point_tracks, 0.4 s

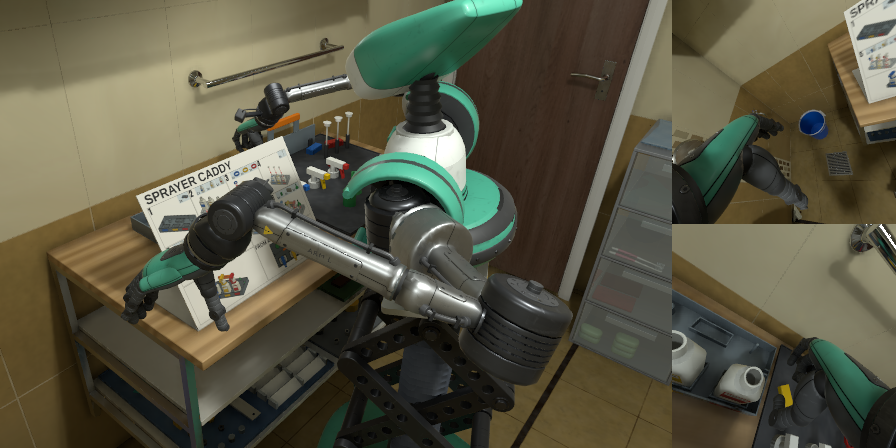R -242 -182 1555, -4 86 51, -71 -39 59, 31, tips 16 15 107, 16 79 108, 6 44 74, -10 40 66, -21 39 59. L -212 125 771, -4 86 52, 96 17 -22, 96, tips 15 12 123, 21 -106 124, 4 -106 125, -12 -107 122, -28 -104 102. Base. Camera 797, 4 -85 -52
0: (246.7, 116.5, 1.494)
1: (254.1, 160.6, 1.540)
2: (242.9, 154.8, 1.570)
3: (0.016, 0.015, 0.107)
4: (0.016, 0.079, 0.108)
5: (0.006, 0.044, 0.074)
6: (-0.010, 0.040, 0.066)
7: (-0.021, 0.039, 0.059)
10: (172.0, 240.7, 0.709)
11: (220.5, 322.3, 0.759)
12: (144.9, 305.1, 0.784)
13: (0.015, 0.012, 0.123)
14: (0.021, -0.106, 0.124)
15: (0.004, -0.106, 0.125)
16: (-0.012, -0.107, 0.122)
17: (-0.028, -0.104, 0.102)
base: (0.000, 0.000, 0.000)

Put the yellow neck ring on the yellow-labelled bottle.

0: (268.7, 117.1, 1.580)
1: (272.0, 159.5, 1.621)
2: (267.6, 152.6, 1.662)
3: (0.016, 0.015, 0.108)
10: (172.2, 240.7, 0.709)
11: (220.6, 322.3, 0.759)
12: (145.0, 305.1, 0.784)
